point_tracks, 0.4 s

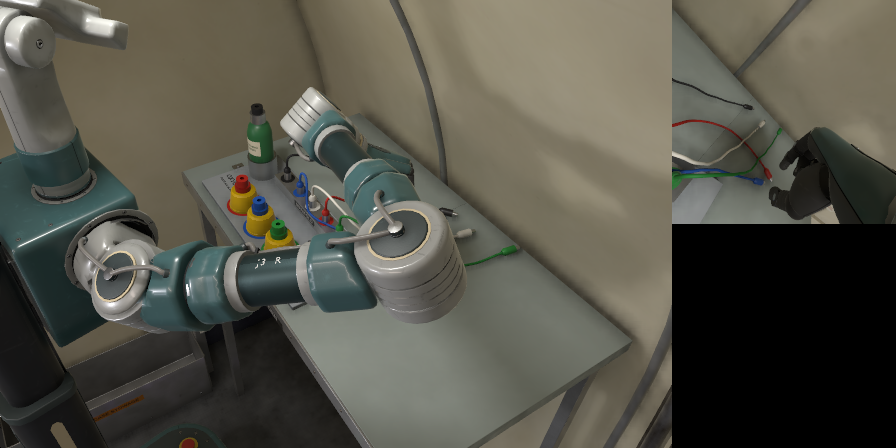R 88 -24 978, 19 85 49, 87 -37 32, 14, tips 15 26 125, 15 67 125, 6 44 74, -10 40 66, -22 40 59. Base. Camera 794, 0 -74 -67
0: (377.5, 141.5, 0.919)
1: (379.9, 212.1, 0.973)
2: (397.1, 204.7, 0.983)
3: (0.015, 0.026, 0.125)
4: (0.015, 0.067, 0.125)
5: (0.006, 0.044, 0.074)
6: (-0.010, 0.040, 0.066)
7: (-0.022, 0.040, 0.059)
base: (0.000, 0.000, 0.000)

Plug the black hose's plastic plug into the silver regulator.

0: (381.3, 140.1, 0.993)
1: (397.2, 206.0, 1.035)
2: (410.0, 196.1, 1.050)
3: (0.015, 0.027, 0.125)
5: (0.006, 0.043, 0.074)
7: (-0.021, 0.040, 0.059)
